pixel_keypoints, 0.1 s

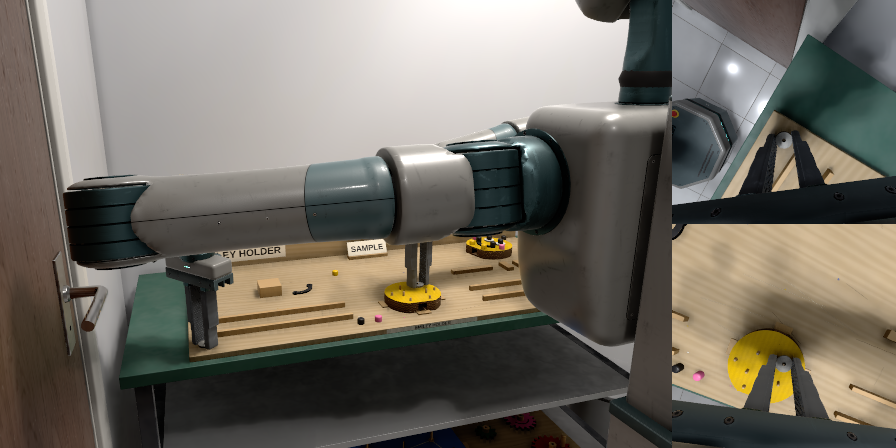R 183 125 1228, 2 96 27, 86 -15 48, 23. L -246 216 1033, 2 96 27, -82 -14 55, 24. Base. Camera 1334, -1 -96 -28

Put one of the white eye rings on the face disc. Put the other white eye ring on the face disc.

R582508501574587502587582500 L364581500362666498376673502 B500500500
